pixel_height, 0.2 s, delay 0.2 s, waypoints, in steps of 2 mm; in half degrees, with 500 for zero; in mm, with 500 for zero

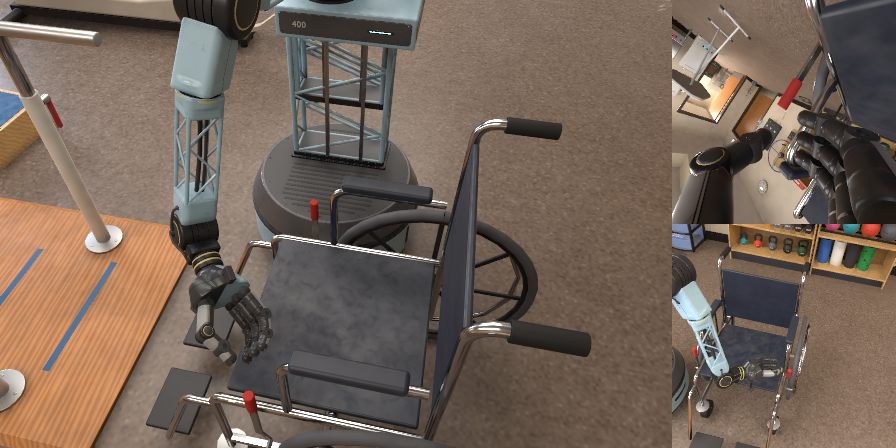R -183 892 475, 42 30 -86, 70 49 52, 31, tips 0 -28 176, 30 26 178, 0 26 178, -30 27 178. Camera 1523, 0 74 67, 100 0 0

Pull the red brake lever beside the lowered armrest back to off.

R222359311498494557501t500500500i500500500m500499500r500500500
